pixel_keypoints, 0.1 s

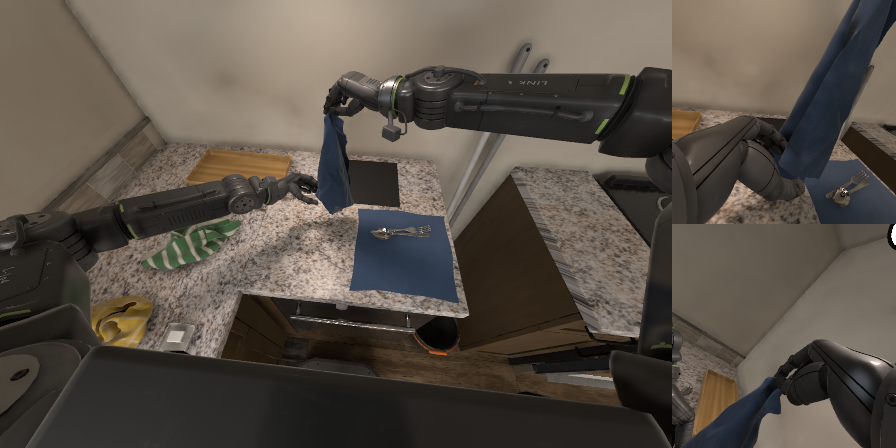R -6 -230 464, -54 16 82, -64 -72 -28, 0, tips 15 45 100, 19 50 106, 2 43 104, -10 41 103, -24 42 92. L -55 -82 617, 83 39 39, -10 81 -58, 43, tips 13 -12 104, 17 -67 105, 3 -67 105, -11 -67 102, -24 -70 92. Base. Head 6 54. Camera 1541, 0 -58 -81

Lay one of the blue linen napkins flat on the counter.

R535272500t502520486i497477489m501493496l500500500 L442424502480470498484441506t500501500i500499500m500499500r500499500l500499500 B500500500
